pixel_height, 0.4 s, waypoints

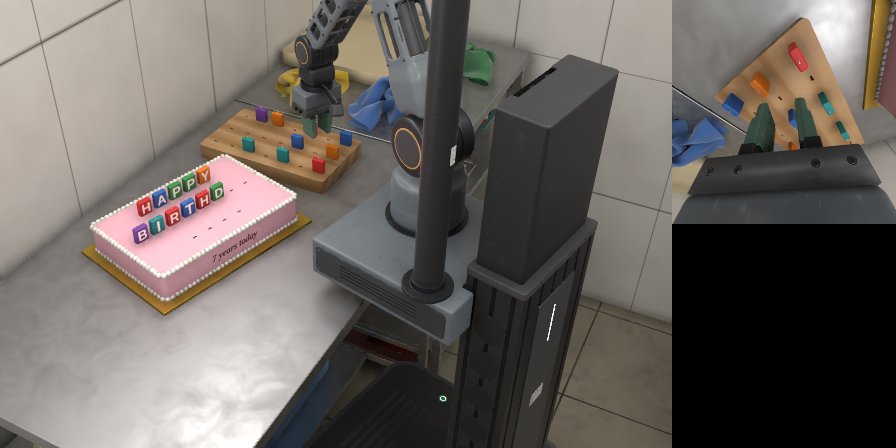R -46 964 1602, -1 100 0, -81 -1 -59, 28. Base. Camera 1082, 0 61 79, 100 0 0

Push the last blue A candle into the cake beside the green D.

R345124088501449499500 B500500500
